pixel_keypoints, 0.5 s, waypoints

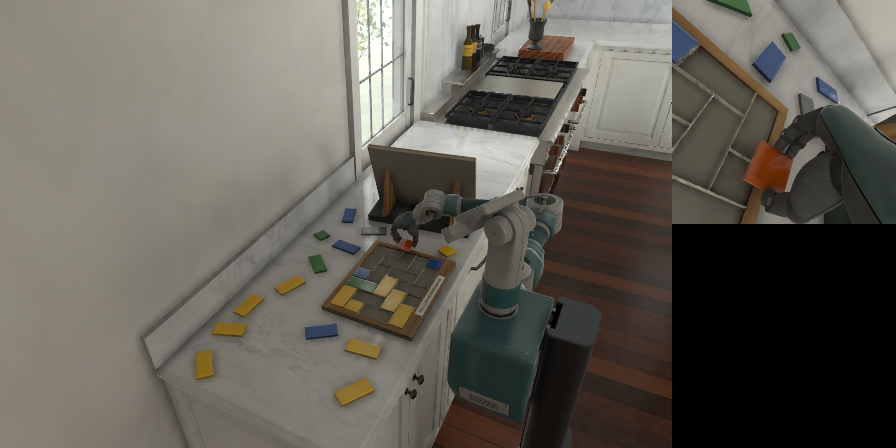R 243 60 1765, 16 72 67, -82 -28 50, 42, tips 15 17 125, 23 74 125, 6 74 125, -10 42 56, -22 42 51. Base. Camera 1110, -6 -83 -55

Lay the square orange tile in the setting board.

R566496491576535496563530490t501510499i500495500m500496499r500502499l501499501 B500500500
